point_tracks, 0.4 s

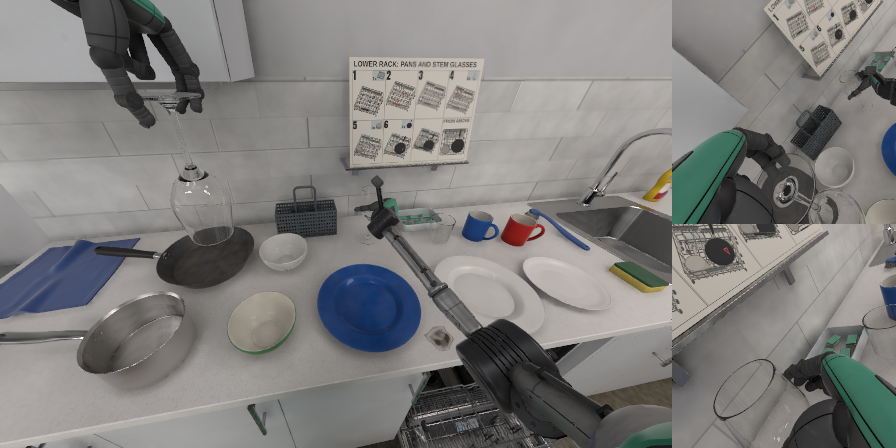R 124 -62 767, -42 -11 90, 89 -25 39, 96, tips 16 -12 123, 22 106 124, 4 106 126, -13 107 122, -28 103 103. L -204 -141 272, 1 78 63, -21 61 -76, 49, tips 15 -15 124, 24 -83 125, 6 -75 124, -10 -43 56, -22 -42 51. Base. Head -8 33. Camera 1440, 0 -82 -57
0: (394.8, 206.1, 0.659)
1: (357.0, 208.5, 0.745)
2: (385.2, 201.0, 0.789)
3: (0.016, -0.012, 0.123)
4: (0.022, 0.106, 0.124)
5: (0.004, 0.106, 0.126)
6: (-0.013, 0.107, 0.122)
7: (-0.028, 0.103, 0.103)
10: (101.0, -44.5, 0.197)
11: (141.3, 113.5, 0.246)
12: (186.6, 100.9, 0.299)
13: (0.015, -0.015, 0.124)
14: (0.024, -0.083, 0.125)
15: (0.006, -0.075, 0.124)
16: (-0.010, -0.043, 0.056)
17: (-0.022, -0.042, 0.051)
base: (0.000, 0.000, 0.000)
head: (-0.135, 0.576)

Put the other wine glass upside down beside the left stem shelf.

0: (392.9, 205.2, 0.664)
1: (355.7, 207.7, 0.750)
2: (383.7, 200.4, 0.795)
3: (0.015, -0.012, 0.124)
4: (0.021, 0.106, 0.124)
5: (0.004, 0.107, 0.125)
6: (-0.013, 0.107, 0.121)
7: (-0.028, 0.104, 0.103)
10: (100.5, -45.0, 0.197)
11: (146.7, 111.6, 0.252)
12: (182.3, 101.7, 0.293)
13: (0.016, -0.031, 0.122)
14: (0.023, -0.071, 0.124)
15: (0.006, -0.070, 0.123)
16: (-0.011, -0.042, 0.056)
17: (-0.021, -0.041, 0.052)
